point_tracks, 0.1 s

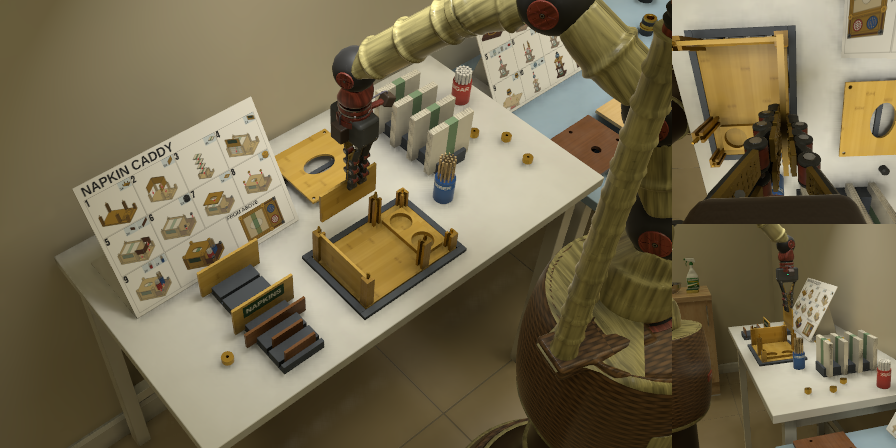R 37 -97 1749, 1 65 76, -63 -58 51, 5. Base. Camera 1447, 0 -66 -75
0: (353.8, 132.0, 1.658)
1: (357.1, 178.7, 1.742)
2: (349.2, 171.8, 1.755)
base: (0.000, 0.000, 0.000)

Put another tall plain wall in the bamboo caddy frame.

0: (353.7, 134.3, 1.662)
1: (356.1, 180.1, 1.748)
2: (349.7, 174.6, 1.758)
